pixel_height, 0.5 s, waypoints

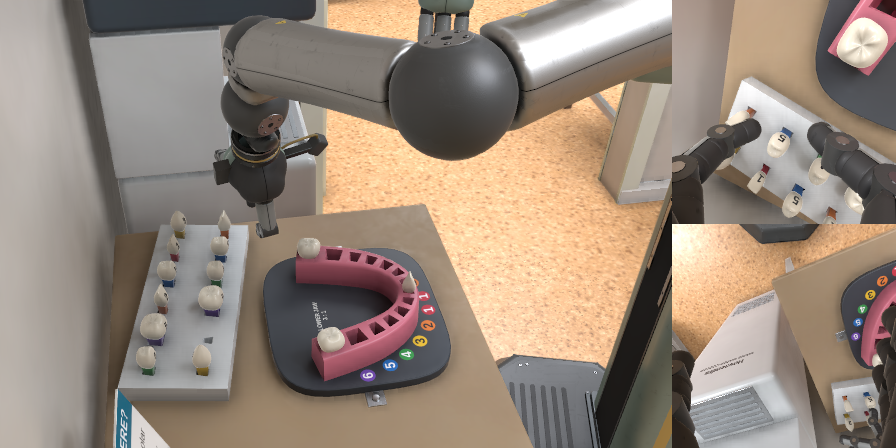R 153 520 1007, 0 100 0, -12 0 -99, 126, tips 0 -75 145, 23 74 147, 0 74 147, -23 74 147. L -98 676 855, -6 94 34, 35 33 -87, 32, tips 0 26 145, 23 -103 129, 0 -24 146, -23 -102 129. Camera 790, 1 63 78, 100 -2 0

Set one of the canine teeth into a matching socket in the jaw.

R438060271500500500500 L192198104475412477501i500500501m500500500r500500500
